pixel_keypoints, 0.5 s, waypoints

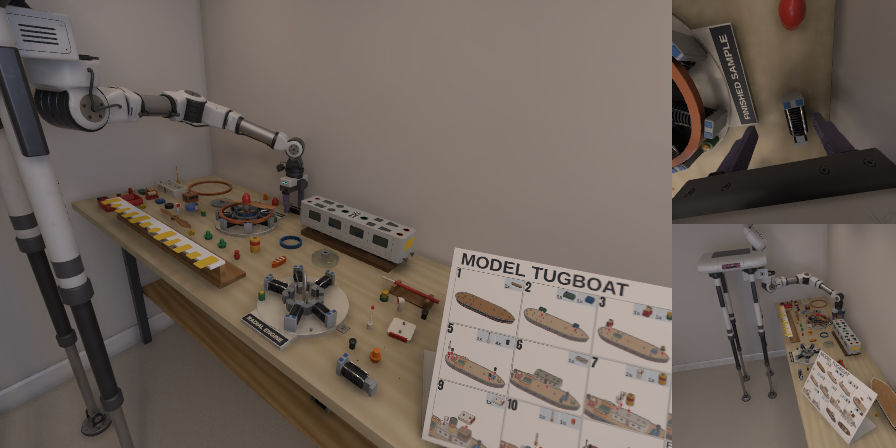R -162 -66 1236, -8 91 40, 51 -31 80, 76. Base. Camera 501, 8 -91 -41

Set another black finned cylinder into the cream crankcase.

R458435507449485507464475507 B500500500
